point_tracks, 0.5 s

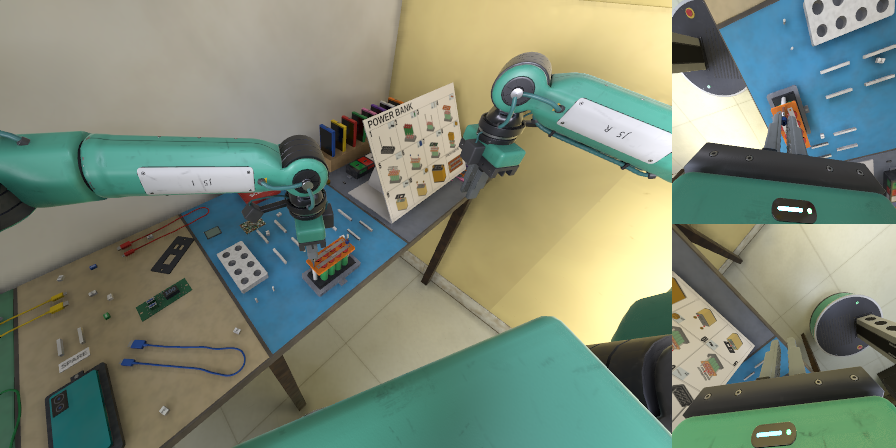R 284 -72 543, 0 69 73, 20 71 -67, 11. L -50 55 537, 0 68 73, -19 -71 67, 9. Base. Camera 559, 0 -68 -73
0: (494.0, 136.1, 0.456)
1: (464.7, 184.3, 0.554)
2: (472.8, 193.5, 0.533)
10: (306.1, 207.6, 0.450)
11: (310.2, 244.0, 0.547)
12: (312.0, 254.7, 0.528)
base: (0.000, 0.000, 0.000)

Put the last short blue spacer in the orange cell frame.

0: (493.9, 136.1, 0.456)
1: (464.7, 184.3, 0.554)
2: (472.7, 193.5, 0.533)
10: (308.2, 213.9, 0.462)
11: (311.6, 250.0, 0.556)
12: (312.8, 257.5, 0.542)
